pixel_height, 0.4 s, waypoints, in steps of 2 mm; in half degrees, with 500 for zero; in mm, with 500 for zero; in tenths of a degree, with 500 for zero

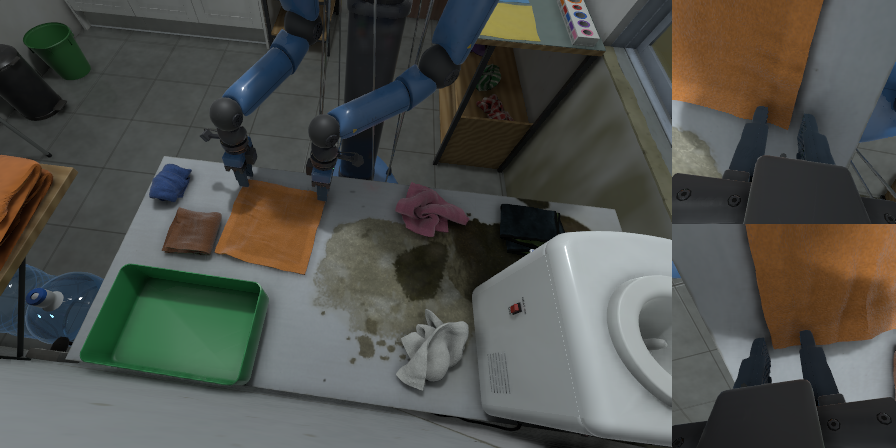R -251 759 541, -2 100 -10, -17 -10 -98, 30. L -19 762 497, -2 100 -10, 17 10 98, 30. Base. Camera 1540, 2 89 46, 100 -2 0

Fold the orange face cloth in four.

R249180383501506500500 L321194383501505500500 B500500500
